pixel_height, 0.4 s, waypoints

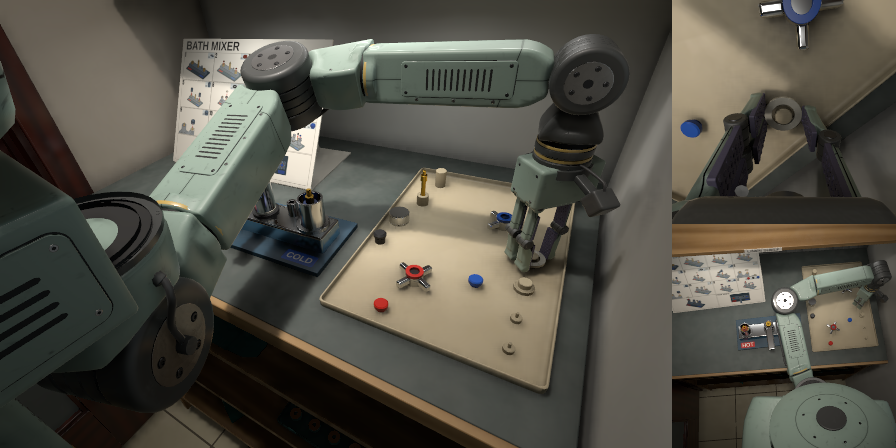R 257 373 412, 0 100 0, 98 0 21, 36. Base. Camera 403, -5 59 81, 100 9 0

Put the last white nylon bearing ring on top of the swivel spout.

R533245037500500500496
